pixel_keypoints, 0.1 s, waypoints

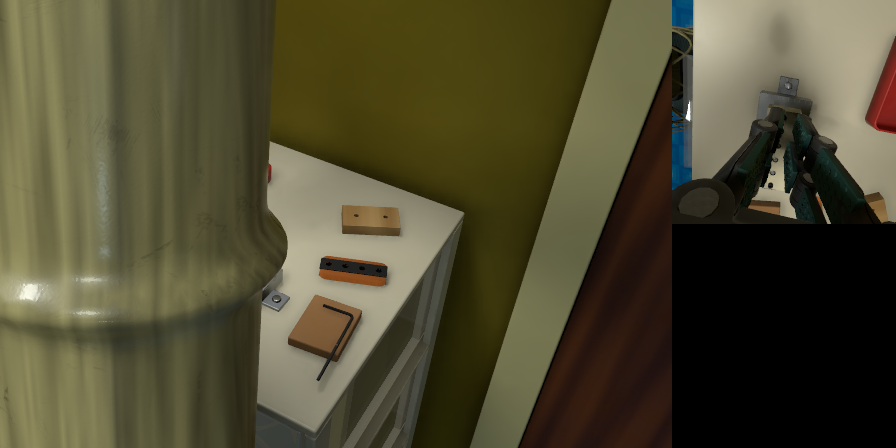R -155 -12 784, -8 77 63, 57 -48 67, 13. Camera 1446, 7 -78 -63

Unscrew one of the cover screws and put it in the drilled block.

R350353502345507502366486501
